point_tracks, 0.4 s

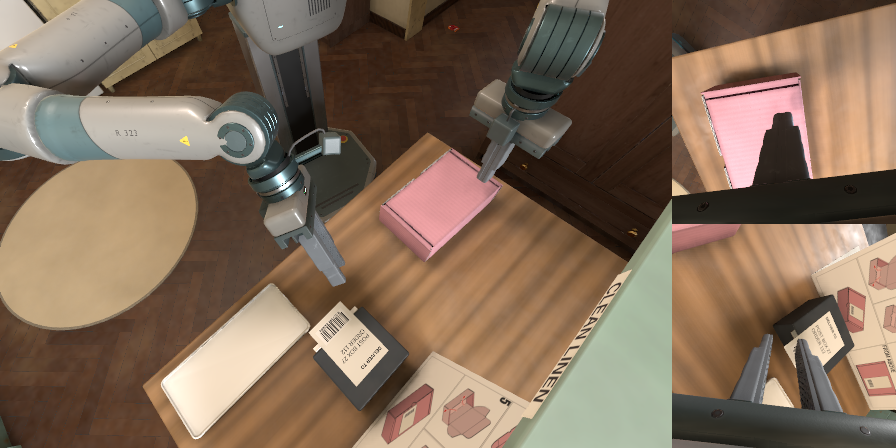R 0 74 515, 42 73 53, 1 58 -81, 28. L 289 -97 604, 9 47 88, 64 65 -41, 0. Base. Camera 633, -6 -44 -89
0: (299.7, 213.4, 0.451)
1: (334.8, 258.1, 0.534)
2: (335.2, 278.7, 0.495)
10: (510.4, 126.9, 0.498)
11: (489.4, 175.8, 0.600)
12: (480.8, 169.7, 0.608)
base: (0.000, 0.000, 0.000)

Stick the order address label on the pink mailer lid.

0: (263.0, 239.2, 0.498)
1: (306.2, 290.5, 0.550)
2: (314.3, 298.9, 0.488)
10: (510.1, 127.4, 0.499)
11: (489.4, 176.1, 0.600)
12: (480.7, 170.0, 0.609)
